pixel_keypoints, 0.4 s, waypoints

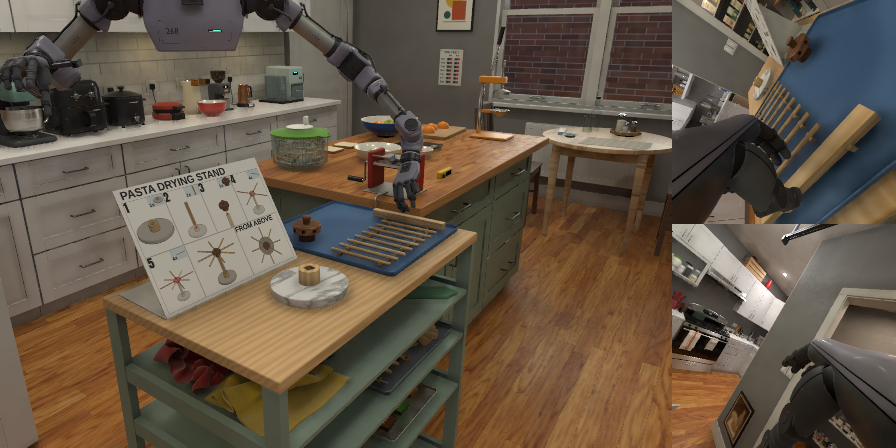R -667 -279 1187, 23 93 -28, 8 -31 -95, 96, tips 15 -12 123, 26 105 124, 5 106 125, -16 106 122, -40 102 103. L 232 -58 1698, 28 95 14, 57 -28 77, 38, tips 15 -20 124, 23 -73 125, 5 -73 125, -11 -40 66, -27 -38 60. Base. Camera 592, 0 -94 -34

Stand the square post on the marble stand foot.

R198244500t500500500i500500500r500500500 L560434508575484510565492506t500500500i500501500m500501500r500500500l500500500 B500500500
